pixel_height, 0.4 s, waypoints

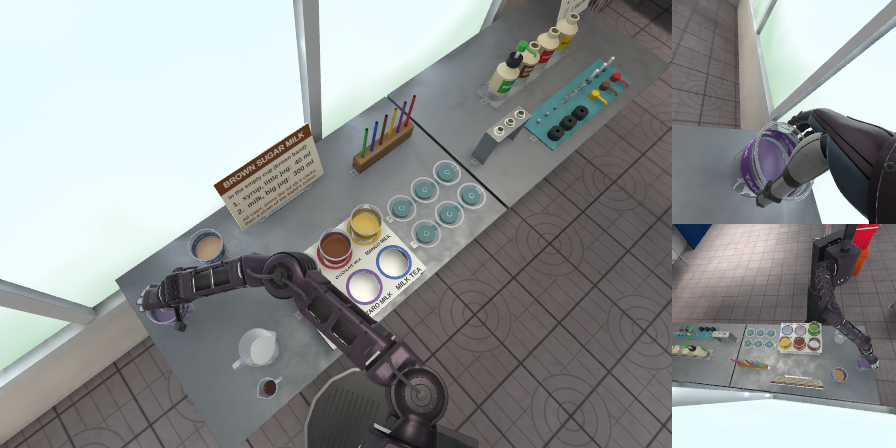R -418 1009 175, -1 100 0, -100 -1 -1, 81, tips 11 -7 104, 18 97 100, 2 90 103, -13 86 101, -24 95 80. Base. Camera 1186, 2 93 38, 100 -2 0

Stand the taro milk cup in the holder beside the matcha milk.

R177298260500498500493t498514502i500500500m501491501r501491501l501501499 B500500500
